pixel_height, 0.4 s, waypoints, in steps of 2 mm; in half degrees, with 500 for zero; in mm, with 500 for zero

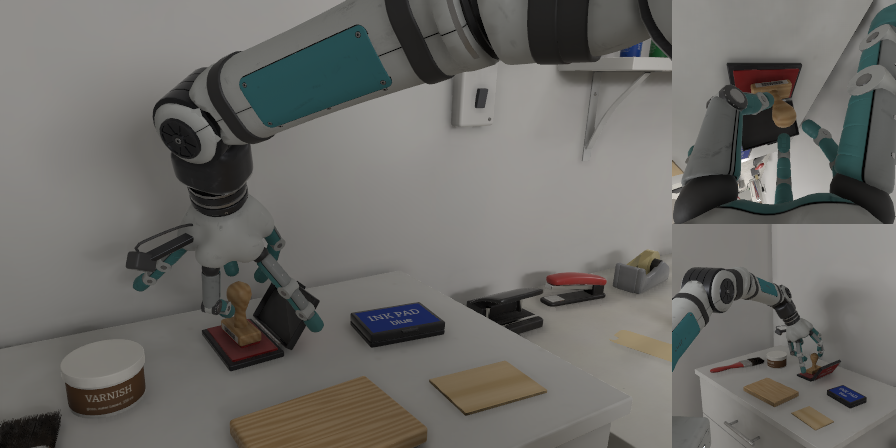R -122 257 628, 0 87 50, 26 -48 84, 50, tips 0 -33 147, 111 -36 131, 19 26 147, -19 26 146, -112 -36 130. Camera 1202, 0 27 96, 100 0 0

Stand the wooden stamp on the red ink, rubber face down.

R234249500500500500501t500500500i503499497m500500500r500500500l499500499
